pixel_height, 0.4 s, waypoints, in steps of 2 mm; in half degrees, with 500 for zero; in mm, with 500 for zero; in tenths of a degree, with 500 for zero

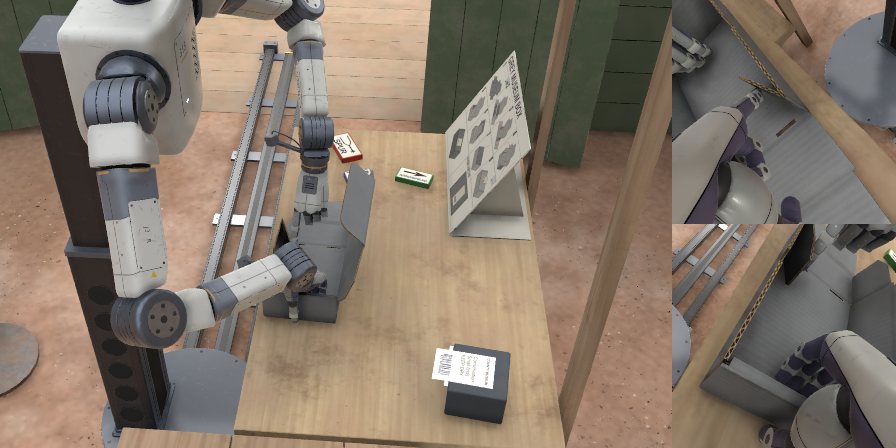R -78 1314 1224, -3 99 -11, 20 12 97, 40, tips 15 19 124, 21 75 125, 4 75 125, -12 75 122, -28 77 109. L -61 1284 1495, 8 93 36, 20 -37 91, 60, tips 16 -19 107, 26 -146 94, 6 -44 75, -10 -40 66, -21 -39 59. Base. Camera 2134, 0 66 75, 100 0 0

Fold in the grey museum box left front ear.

R296315402495500501501t500500500i499502502m500499500r500500500l500500500 L316212422496493501501t500501500i506496494m500500500r500500499l501500500 B500500500
